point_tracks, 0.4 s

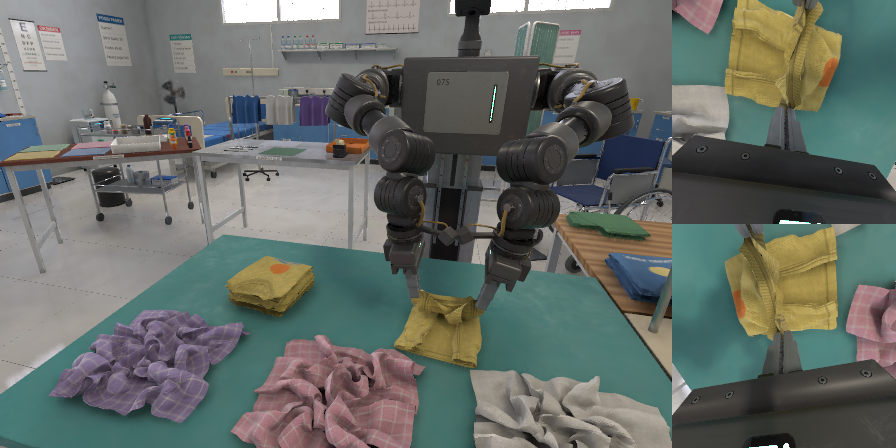R 161 136 767, 21 90 38, -34 43 -83, 2. L 287 151 731, -17 86 48, 35 -40 84, 2. Base. Camera 1277, 0 -93 -37
0: (405.5, 237.4, 0.721)
1: (414.3, 286.1, 0.777)
2: (412.5, 292.4, 0.758)
10: (506.1, 249.8, 0.673)
11: (482.2, 297.2, 0.740)
12: (481.9, 303.9, 0.722)
base: (0.000, 0.000, 0.000)

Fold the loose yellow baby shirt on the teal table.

0: (409.2, 218.6, 0.731)
1: (417.6, 267.5, 0.787)
2: (416.1, 272.9, 0.771)
10: (507.2, 230.0, 0.683)
11: (484.1, 278.2, 0.752)
12: (483.8, 283.8, 0.735)
